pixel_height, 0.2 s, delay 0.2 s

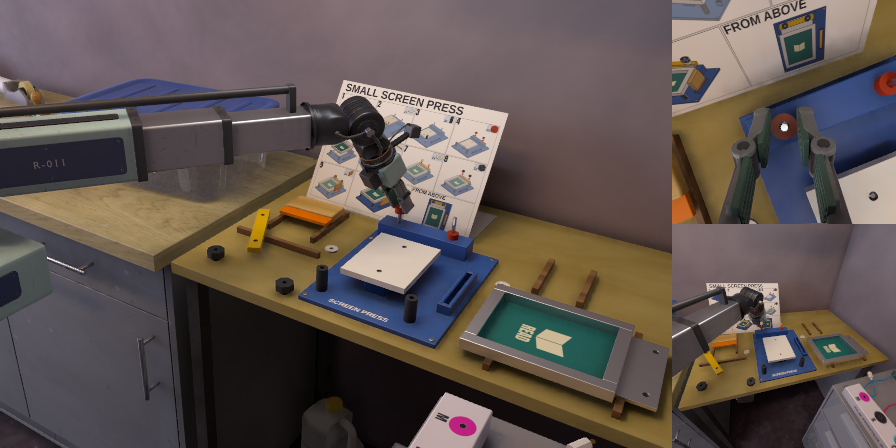R 154 553 1204, 42 84 34, 64 -1 -77, 22. Base. Camera 644, 2 45 89, 100 -4 0

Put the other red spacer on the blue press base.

R399210070500500500478 B500500500
